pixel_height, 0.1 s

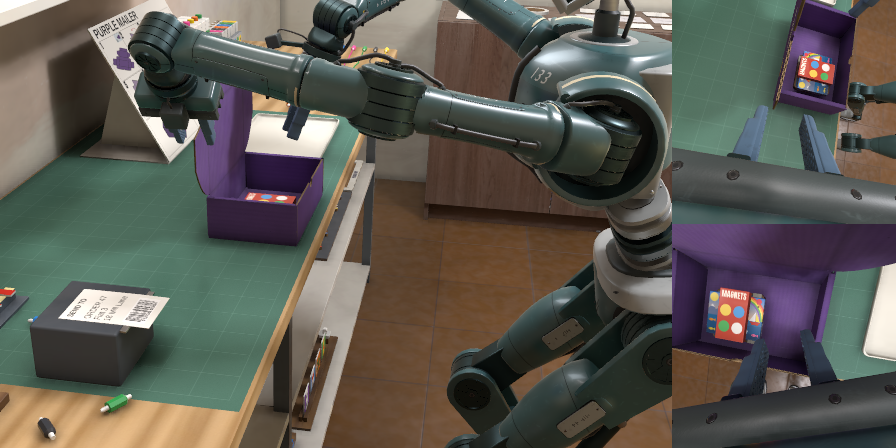R -66 475 1475, -35 93 -10, -22 2 98, 36. L -199 409 1229, 10 79 61, 99 -2 -15, 35. Base. Camera 615, 1 41 91, 100 -3 0

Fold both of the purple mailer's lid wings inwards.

R299110156498472506500 L194134206 B500500500
